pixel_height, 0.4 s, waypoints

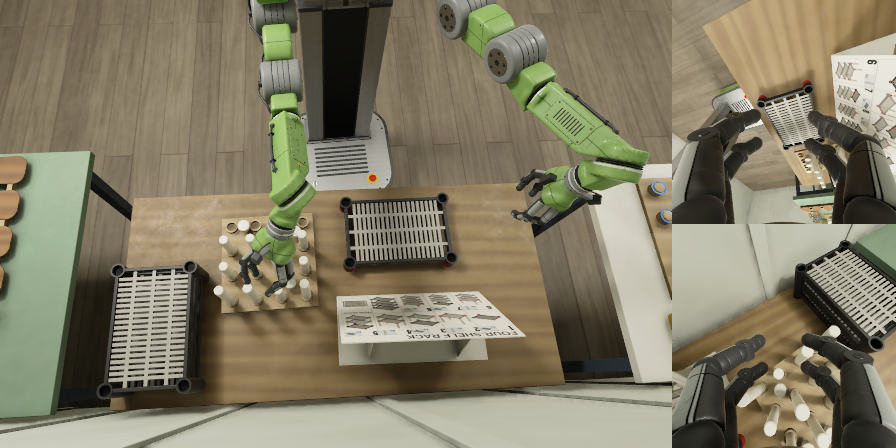R -152 996 209, -32 77 -56, -87 0 50, 40, tips 18 -28 147, 18 28 147, -18 28 147, -18 -28 147. L 469 941 390, -26 96 9, -31 0 -95, 52, tips 18 34 147, 18 -34 146, -18 -34 146, -18 34 146. Base. Camera 1266, 2 94 33, 100 -2 0

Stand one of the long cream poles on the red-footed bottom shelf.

R273249257499496500501t500500500i500500500m500500500r500500500 L524201326500500500501t500500500i500500500m500500500r500500500 B500500500
